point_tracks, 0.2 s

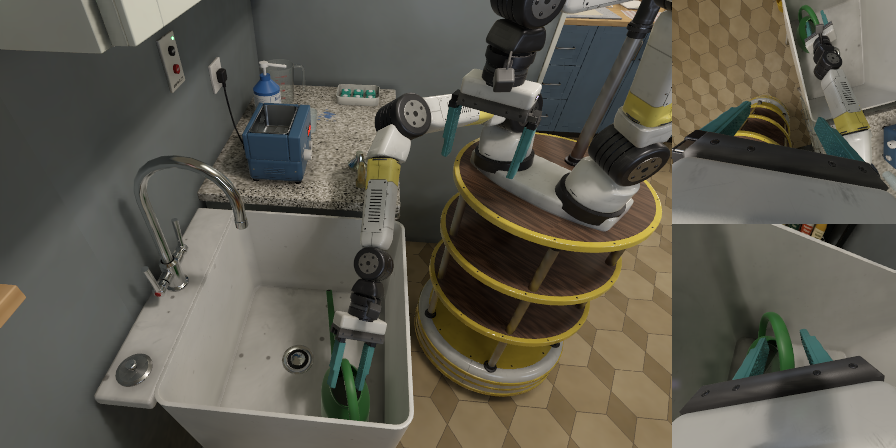R 22 343 847, -24 97 -7, -89 -25 -37, 55. L 257 -117 702, -1 74 67, -81 -40 43, 110. Camera 1044, 1 -74 -67
0: (358.0, 326.3, 0.856)
1: (360.1, 382.5, 0.861)
2: (329.5, 379.1, 0.833)
10: (497.1, 93.4, 0.622)
11: (444.3, 146.4, 0.730)
12: (514.5, 169.9, 0.675)

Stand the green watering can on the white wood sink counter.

0: (357.4, 330.0, 0.855)
1: (359.2, 386.3, 0.860)
2: (328.6, 383.0, 0.832)
10: (497.3, 93.4, 0.622)
11: (444.4, 146.5, 0.730)
12: (514.6, 169.9, 0.674)
